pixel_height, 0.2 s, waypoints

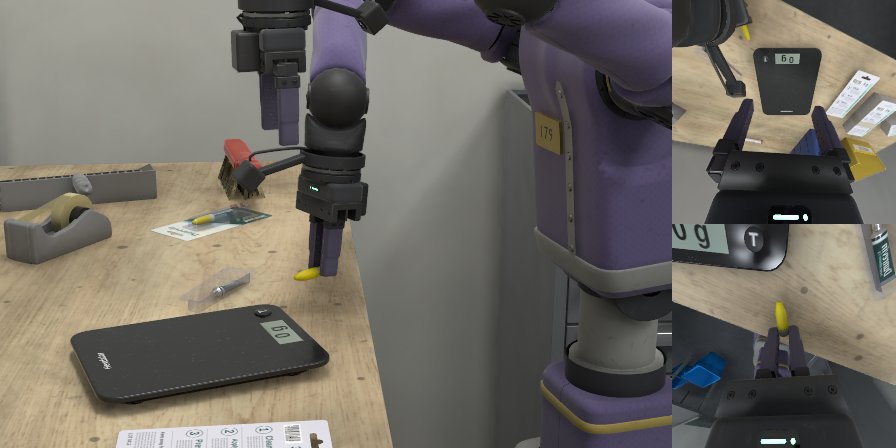R -18 375 1130, -10 99 -7, -58 0 82, 11. L -56 202 1027, 0 100 0, 26 0 -96, 68. Camera 427, 0 28 96, 100 1 0

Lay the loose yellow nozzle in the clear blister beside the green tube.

R308261053501539497499 L278123225500500500500
